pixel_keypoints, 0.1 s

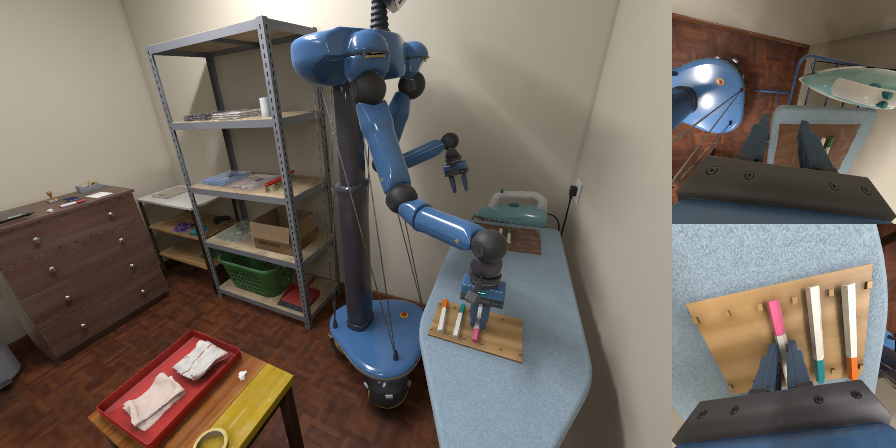R 370 252 778, 8 91 41, -87 -14 48, 13. L 575 -163 1386, 31 91 25, 80 -11 -59, 40. Base. Camera 1476, -8 -91 -41

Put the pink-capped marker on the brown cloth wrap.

R646583498646643500635638496 L617409500 B500500500
